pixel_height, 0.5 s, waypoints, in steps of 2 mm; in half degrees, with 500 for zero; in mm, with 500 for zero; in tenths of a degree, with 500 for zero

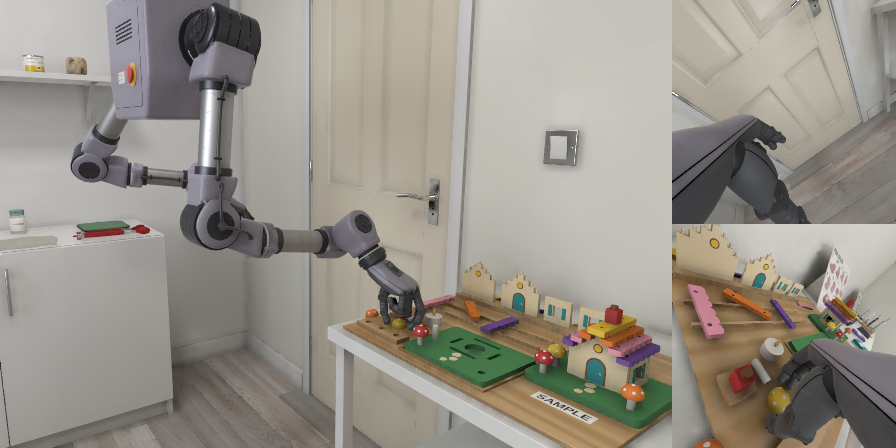R 144 414 1066, 0 100 0, 91 0 -41, 41, tips 15 18 124, 23 74 125, 5 74 125, -11 40 66, -27 38 59. L -329 345 1662, -1 100 0, -81 0 -59, 96, tips 15 12 123, 26 -105 124, 5 -106 125, -16 -106 122, -40 -102 103. Base. Camera 1237, 0 18 98, 100 -1 0

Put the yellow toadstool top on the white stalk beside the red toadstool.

R399320411500501500472t500511500i498487500m500488500r500500500l500500500 L234232446 B500500500
